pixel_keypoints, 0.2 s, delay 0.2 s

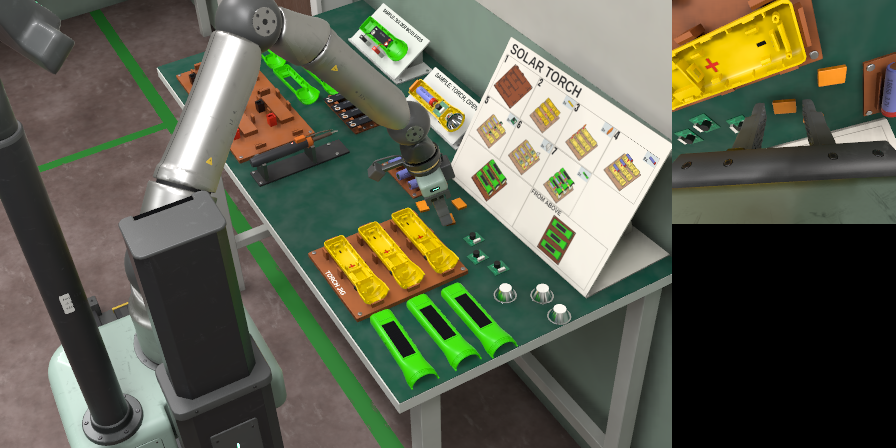R 201 -25 1788, 34 67 66, -19 -63 75, 40. Camera 1206, -9 -75 -66

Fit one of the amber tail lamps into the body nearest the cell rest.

R587421506609502506600473506
